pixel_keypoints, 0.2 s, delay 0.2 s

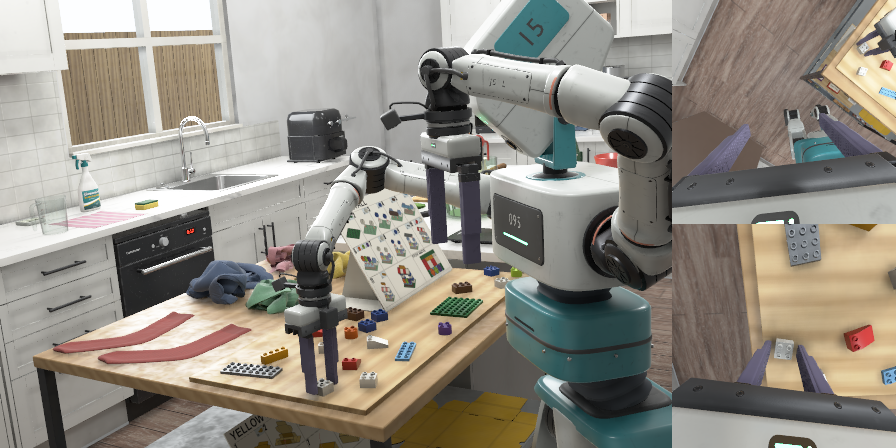R -28 314 1582, 8 98 20, 68 -20 71, 47. L 177 31 1194, 8 98 20, -20 -18 96, 128. Base. Camera 657, -8 -98 -20

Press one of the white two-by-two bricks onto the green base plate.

R480650500478741507492731494 B500500500
